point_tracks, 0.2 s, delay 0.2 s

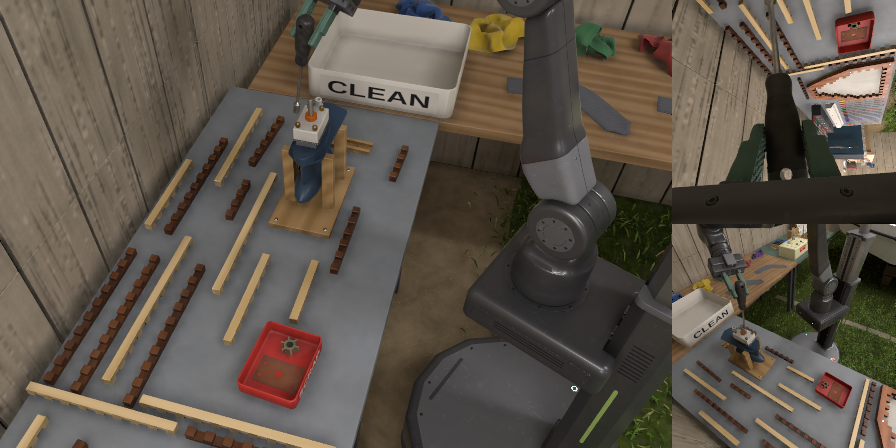R -57 -351 1180, -50 86 11, 81 50 -31, 32. Base. Camera 1115, 0 -67 -74
0: (336.2, -23.0, 1.167)
1: (293.3, 29.4, 1.188)
2: (315.3, 40.8, 1.172)
base: (0.000, 0.000, 0.000)

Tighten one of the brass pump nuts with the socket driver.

0: (342.6, -5.3, 1.184)
1: (305.3, 48.5, 1.202)
2: (313.9, 53.5, 1.196)
